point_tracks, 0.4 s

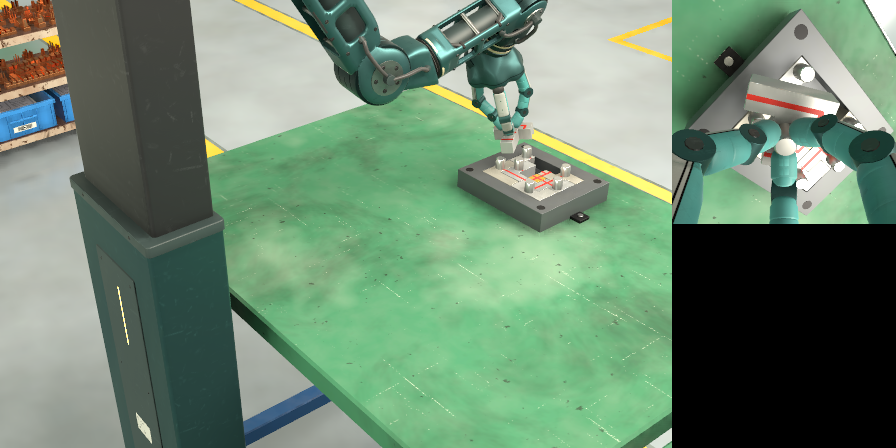R 294 -173 1572, 30 77 57, 78 15 -61, 9, tips 0 -12 152, 11 7 152, -12 7 151. Base. Camera 806, -2 -85 -53
0: (492.8, 61.5, 1.503)
1: (499.3, 121.4, 1.581)
2: (514.6, 122.9, 1.563)
3: (0.000, -0.012, 0.152)
4: (0.011, 0.007, 0.152)
5: (-0.012, 0.007, 0.151)
base: (0.000, 0.000, 0.000)

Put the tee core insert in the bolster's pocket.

0: (539.5, 63.8, 1.496)
1: (528.9, 124.9, 1.577)
2: (542.6, 134.2, 1.546)
3: (0.000, 0.011, 0.137)
4: (-0.021, -0.011, 0.125)
5: (0.019, -0.009, 0.128)
